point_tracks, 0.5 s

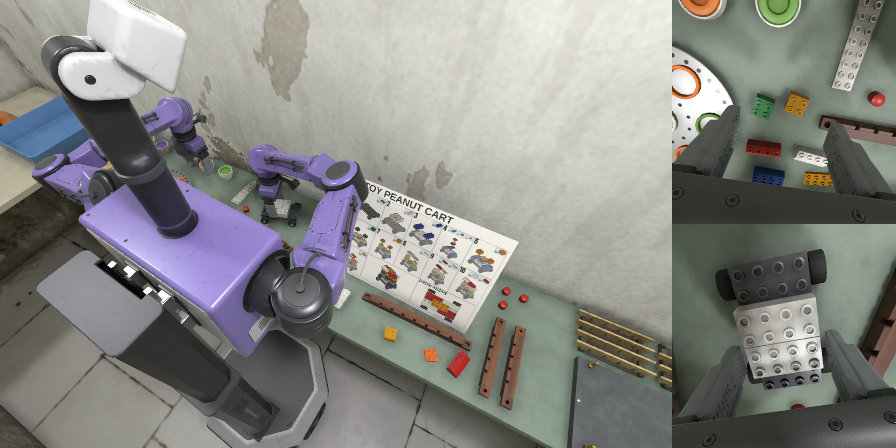R -207 -65 1111, 1 61 79, -16 79 -60, 74. L -462 -196 1093, 1 61 79, 87 39 -31, 78. Base. Camera 896, 0 -61 -79
0: (269.0, 179.2, 1.016)
1: (278.7, 194.2, 1.139)
2: (271.5, 214.5, 1.083)
10: (185.8, 136.1, 0.998)
11: (209.8, 170.1, 1.078)
12: (188.6, 160.5, 1.108)
base: (0.000, 0.000, 0.000)

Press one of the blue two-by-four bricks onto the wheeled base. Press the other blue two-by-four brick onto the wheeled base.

0: (284.5, 172.6, 0.981)
1: (299.8, 191.4, 1.098)
2: (278.1, 207.3, 1.054)
10: (186.1, 136.2, 0.998)
11: (210.1, 170.2, 1.077)
12: (188.9, 160.6, 1.108)
